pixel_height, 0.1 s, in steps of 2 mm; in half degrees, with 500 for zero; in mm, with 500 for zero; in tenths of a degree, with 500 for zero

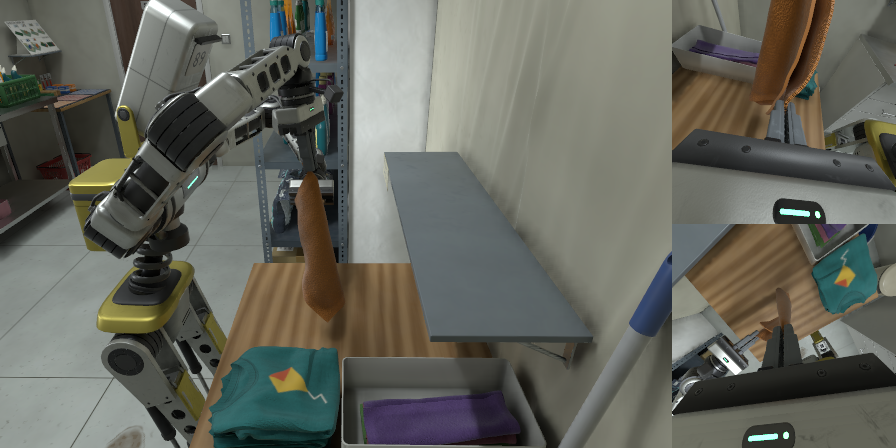R -54 290 848, 14 99 -5, -36 0 -93, 3. L -67 478 968, -1 42 -91, -100 0 1, 3. Base. Camera 1559, 0 45 89, 100 1 0

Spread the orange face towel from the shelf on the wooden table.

R310167631501510502497 L313218542508501499497 B500500500
